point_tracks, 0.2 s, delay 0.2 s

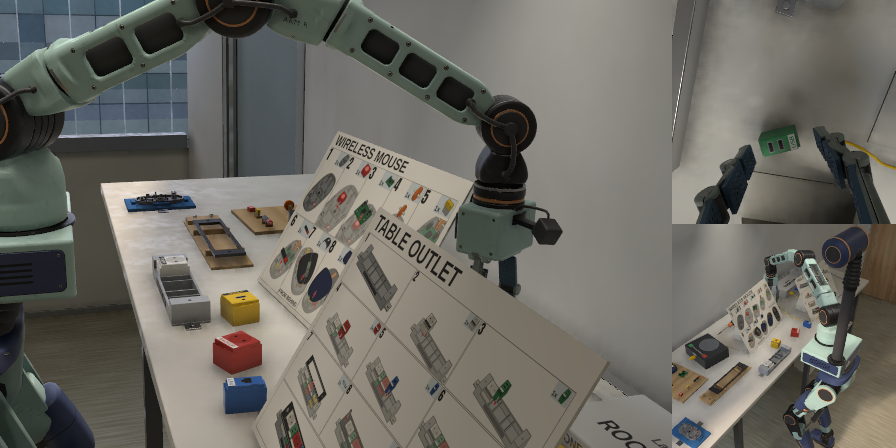R 196 150 1059, -3 96 26, -64 18 -75, 72. Base. Camera 502, 3 -96 -27
0: (493.3, 249.9, 1.028)
1: (503.1, 328.3, 1.094)
2: (467.4, 348.8, 1.025)
base: (0.000, 0.000, 0.000)

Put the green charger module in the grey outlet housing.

0: (491.9, 264.6, 1.034)
1: (502.1, 341.7, 1.100)
2: (465.8, 362.8, 1.032)
